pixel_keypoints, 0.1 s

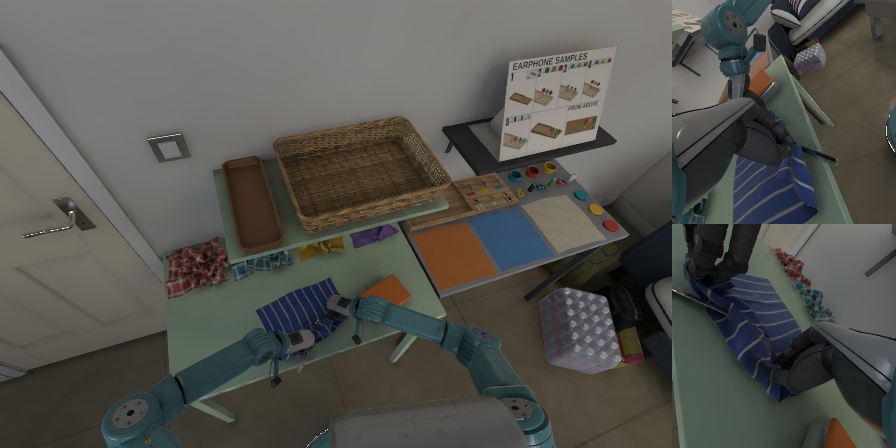R -2 304 1113, -9 55 83, -81 -52 25, 0, tips 16 42 121, 21 56 123, 4 57 123. L -98 378 1003, -3 56 83, -86 41 -31, 0, tips 14 -43 123, 20 -56 125, 3 -52 124. Base. Camera 1095, 6 -58 -81

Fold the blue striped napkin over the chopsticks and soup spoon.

R502615500t501515494i499488496m501495499 L464669500t504479491i500518492m501506497
